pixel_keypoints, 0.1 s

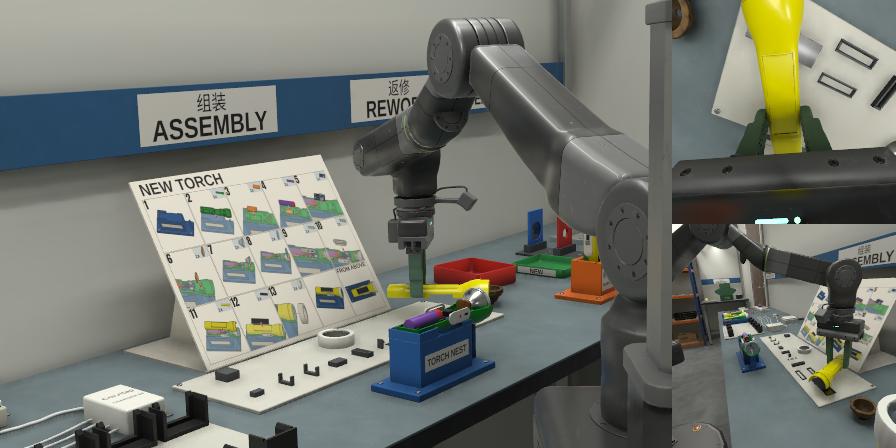R 136 104 1693, 5 99 15, -19 15 -97, 35. Base. Camera 1240, -4 -99 -16

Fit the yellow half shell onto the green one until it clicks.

R576479471579585469580594470
